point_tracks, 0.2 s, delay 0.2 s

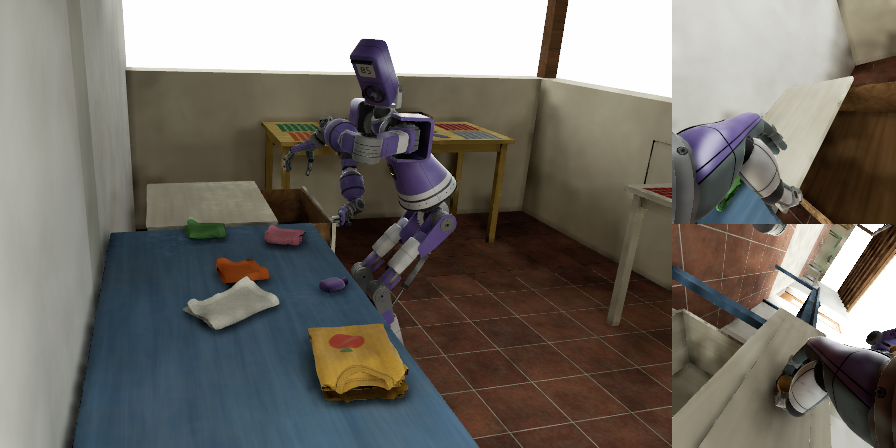R -64 -3 2711, -96 15 -24, 28 33 -90, 8, tips 16 36 123, 21 58 124, 5 60 123, -13 58 122. L -147 -212 2371, -17 92 35, 94 27 -23, 60, tips 15 -9 124, 21 -84 126, 4 -84 125, -12 -85 122. Base. Camera 1560, 5 -94 -32
0: (346.3, 218.4, 2.740)
1: (320.0, 221.2, 2.724)
2: (321.6, 223.3, 2.698)
3: (0.016, 0.036, 0.123)
4: (0.021, 0.058, 0.124)
5: (0.005, 0.060, 0.123)
6: (-0.013, 0.058, 0.122)
10: (302.2, 139.5, 2.329)
11: (307.0, 171.5, 2.362)
12: (288.2, 166.5, 2.380)
13: (0.015, -0.009, 0.124)
14: (0.021, -0.084, 0.126)
15: (0.004, -0.084, 0.125)
16: (-0.012, -0.085, 0.122)
base: (0.000, 0.000, 0.000)

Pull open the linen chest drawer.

0: (350.2, 218.1, 2.741)
1: (324.2, 221.4, 2.722)
2: (325.3, 222.9, 2.704)
3: (0.019, 0.064, 0.110)
4: (0.020, 0.043, 0.118)
5: (0.005, 0.054, 0.121)
10: (302.5, 139.4, 2.328)
11: (307.2, 171.4, 2.362)
12: (288.4, 166.4, 2.380)
